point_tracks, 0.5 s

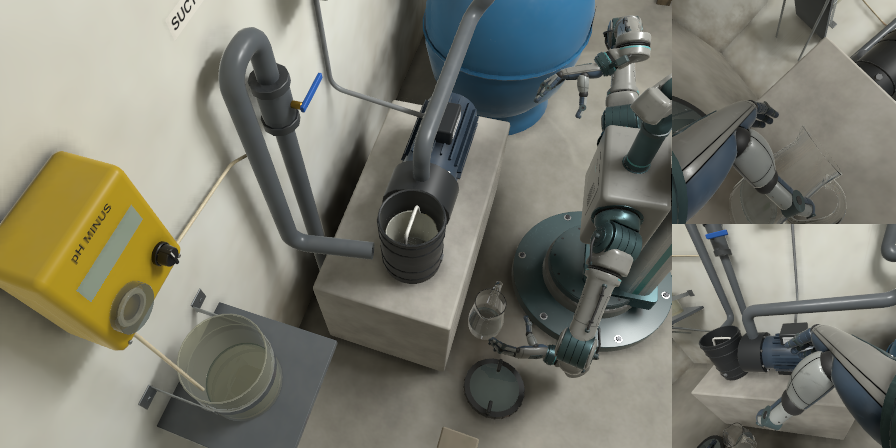R 594 -316 1508, -32 89 31, -85 -42 31, 93, tips 15 -10 122, 21 103 119, 4 105 123, -13 105 119, -28 101 98. L 560 338 1830, -50 -72 48, 86 -45 22, 93, tips 15 22 116, 21 -116 111, 4 -117 115, -13 -118 112, -29 -113 90. Camera 1975, -12 -51 -85
0: (577.7, 60.6, 1.471)
1: (578.0, 112.3, 1.491)
2: (536.7, 97.3, 1.526)
3: (0.015, -0.010, 0.122)
4: (0.021, 0.103, 0.119)
5: (0.004, 0.105, 0.123)
6: (-0.013, 0.105, 0.119)
7: (-0.028, 0.101, 0.098)
10: (532.3, 358.1, 1.772)
11: (521.4, 318.7, 1.843)
12: (493.7, 335.8, 1.817)
13: (0.015, 0.022, 0.116)
14: (0.021, -0.116, 0.111)
15: (0.004, -0.117, 0.115)
16: (-0.013, -0.118, 0.112)
17: (-0.029, -0.113, 0.090)

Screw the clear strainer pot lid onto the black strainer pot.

10: (530.8, 365.5, 1.750)
11: (521.6, 327.6, 1.835)
12: (492.8, 341.7, 1.809)
13: (0.015, 0.010, 0.122)
14: (0.021, -0.094, 0.122)
15: (0.004, -0.097, 0.123)
16: (-0.013, -0.094, 0.120)
17: (-0.028, -0.094, 0.102)
